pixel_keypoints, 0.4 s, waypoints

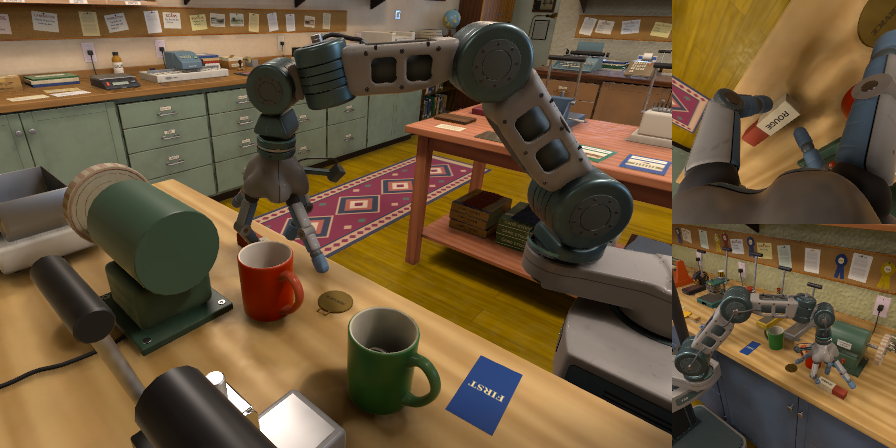R -106 24 737, -9 85 52, -73 30 -61, 48, tips 0 -33 157, 124 0 139, 0 33 158, -124 0 138. Camera 1269, 2 -89 -45

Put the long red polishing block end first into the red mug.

R439450518451531513424549520t500503499i497500503m500494499r502500502
